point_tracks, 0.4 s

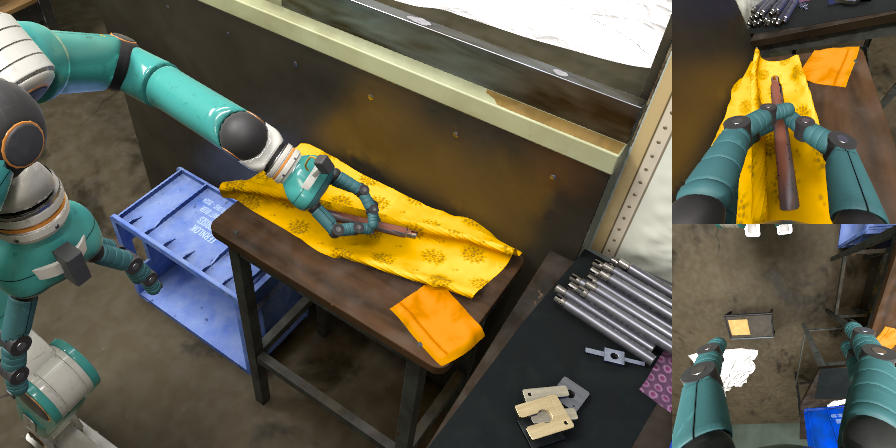R -237 96 627, 0 69 73, 61 -58 54, 126, tips 0 -75 146, 12 74 147, -12 74 147. L 52 -1 1038, 81 56 16, -47 79 -38, 0, tips 0 8 144, 12 3 143, -12 -16 147. Camera 778, 0 -68 -73
0: (42.1, 239.8, 0.539)
1: (15.9, 379.9, 0.587)
2: (142.4, 276.5, 0.667)
3: (0.000, -0.075, 0.146)
4: (0.012, 0.074, 0.147)
5: (-0.012, 0.074, 0.147)
10: (304.9, 178.3, 1.019)
11: (365.2, 227.4, 1.034)
12: (371.0, 217.2, 1.042)
13: (0.000, 0.008, 0.144)
14: (0.012, 0.003, 0.143)
15: (-0.012, -0.016, 0.147)

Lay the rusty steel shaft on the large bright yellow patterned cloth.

0: (41.8, 239.8, 0.539)
1: (15.7, 379.9, 0.587)
2: (142.3, 276.4, 0.667)
10: (304.2, 194.6, 1.039)
11: (363.9, 241.6, 1.056)
12: (369.4, 231.4, 1.063)
13: (0.000, -0.009, 0.135)
14: (0.012, 0.012, 0.139)
15: (-0.012, 0.002, 0.139)
